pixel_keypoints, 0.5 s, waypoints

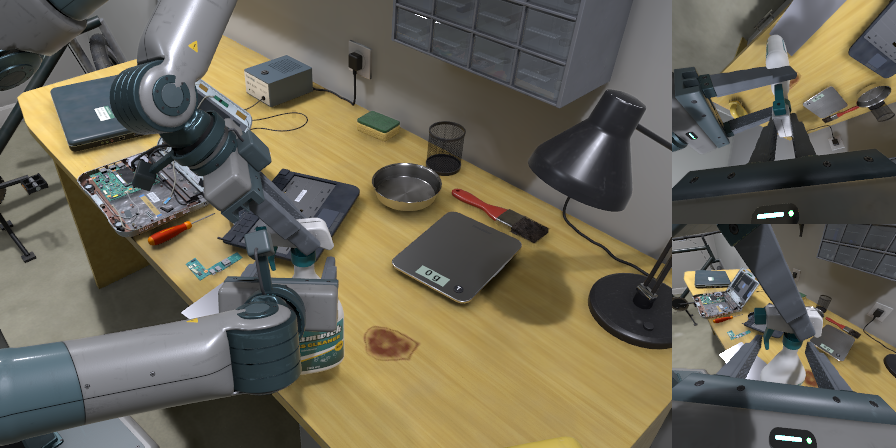R -54 57 825, 6 -23 97, 100 3 -6, 81. L -40 14 789, 58 56 60, -20 -61 77, 24. Camera 789, -1 -78 -62

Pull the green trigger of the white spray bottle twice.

R446607500422560500496564500 L406429497466502492469525504
